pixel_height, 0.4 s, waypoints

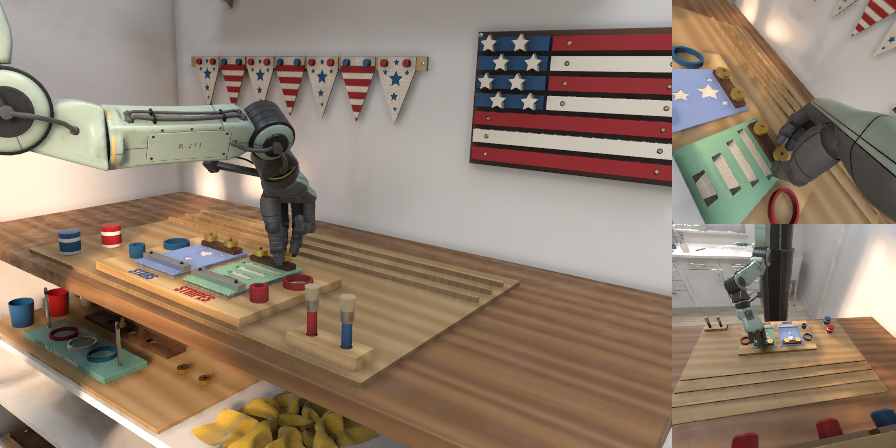R -88 313 1037, 1 100 3, 24 -4 97, 28, tips 19 32 149, 31 80 150, 8 80 149, -13 48 79. Base. Camera 380, 0 24 97, 100 -2 0

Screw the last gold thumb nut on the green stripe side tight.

R283250067499434501499t500500500i500500500m500499500r500501500 B500500500
